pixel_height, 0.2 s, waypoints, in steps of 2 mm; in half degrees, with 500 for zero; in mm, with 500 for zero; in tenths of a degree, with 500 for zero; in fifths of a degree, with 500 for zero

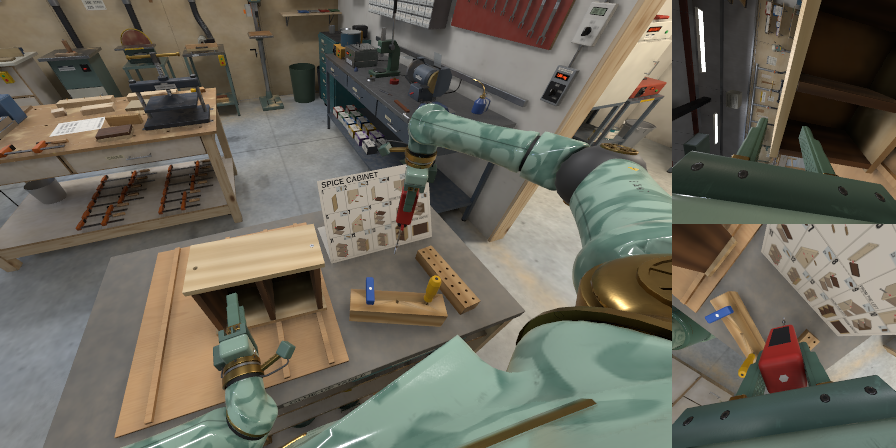R 195 446 532, 0 100 0, 25 0 97, 42. L -214 513 263, -35 1 94, -1 100 -1, 45. Base. Head -30 45. Camera 1628, 0 71 71, 100 0 0

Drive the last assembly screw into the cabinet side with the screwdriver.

R392198595500500500460 L235305558500500500500 E501500
